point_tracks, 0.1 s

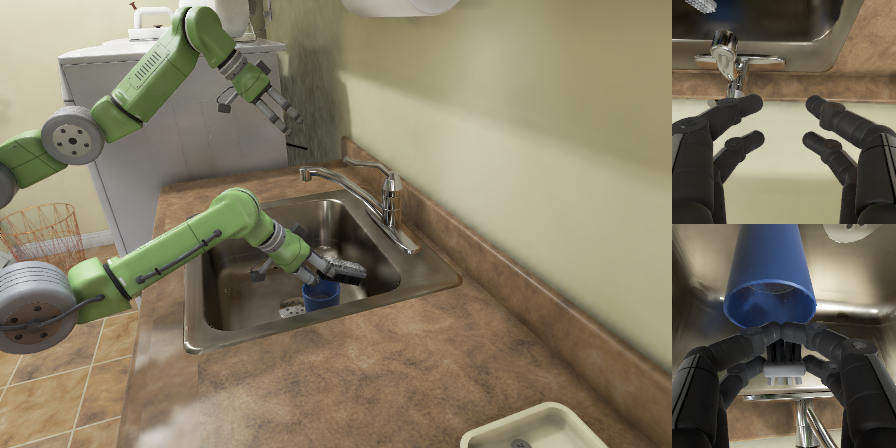R -35 104 832, 55 49 67, -52 -42 74, 0, tips 18 -8 141, 18 4 140, -18 24 146, -18 -24 146. L -106 -233 873, 64 56 53, -31 -44 84, 36, tips 18 26 147, 18 -26 147, -18 -26 146, -18 26 147. Camera 1386, -3 -88 -48
0: (283.4, 245.9, 0.751)
1: (321.2, 273.5, 0.824)
2: (316.7, 268.7, 0.839)
3: (0.018, -0.008, 0.141)
4: (0.018, 0.004, 0.140)
5: (-0.018, 0.024, 0.146)
6: (-0.018, -0.024, 0.146)
10: (248.5, 80.6, 0.810)
11: (285.9, 117.9, 0.897)
12: (290.9, 123.2, 0.850)
13: (0.018, 0.026, 0.147)
14: (0.018, -0.026, 0.147)
15: (-0.018, -0.026, 0.146)
16: (-0.018, 0.026, 0.147)

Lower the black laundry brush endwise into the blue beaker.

0: (283.4, 246.0, 0.751)
1: (321.6, 273.9, 0.823)
2: (316.4, 268.4, 0.840)
3: (0.018, -0.013, 0.144)
4: (0.018, 0.011, 0.142)
5: (-0.018, 0.011, 0.142)
6: (-0.018, -0.011, 0.142)
10: (248.5, 80.7, 0.810)
11: (285.9, 118.0, 0.897)
12: (291.0, 123.3, 0.850)
16: (-0.018, 0.027, 0.146)
